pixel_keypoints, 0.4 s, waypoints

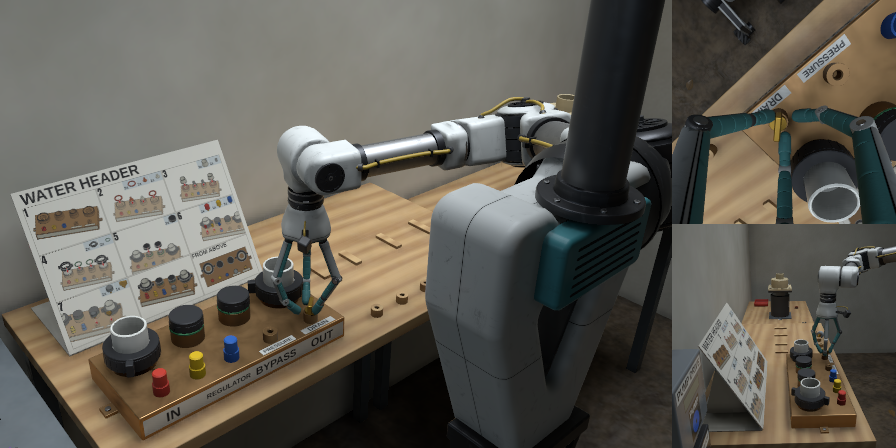R -53 145 1235, -2 88 47, -87 -24 43, 22, tips 0 -18 199, 15 9 199, -14 10 199. Base. Camera 787, 1 -88 -47

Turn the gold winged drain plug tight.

R469533500480626496460612503t500500500i500500500m499499500 B500500500
